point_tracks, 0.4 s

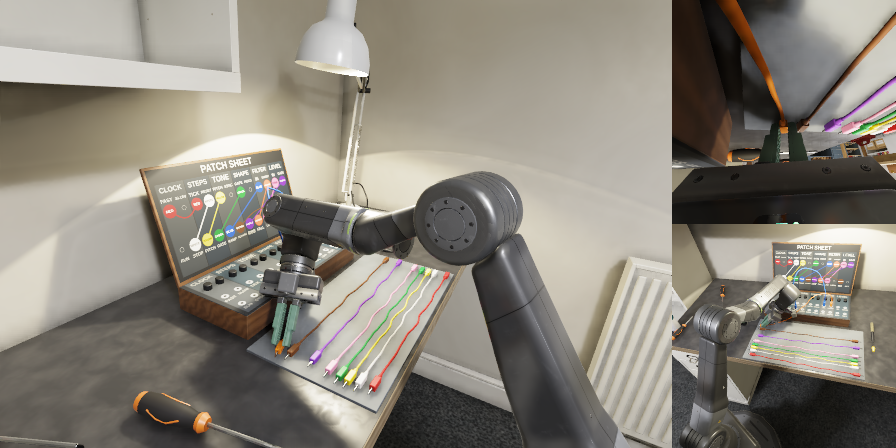R -99 209 650, -16 91 -38, 98 11 -16, 10. Camera 1183, 5 -94 -33
0: (294.0, 274.3, 0.695)
1: (272.7, 336.7, 0.652)
2: (288.5, 339.4, 0.648)

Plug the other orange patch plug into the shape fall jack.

0: (293.9, 259.0, 0.677)
1: (276.1, 323.0, 0.649)
2: (286.9, 324.8, 0.648)
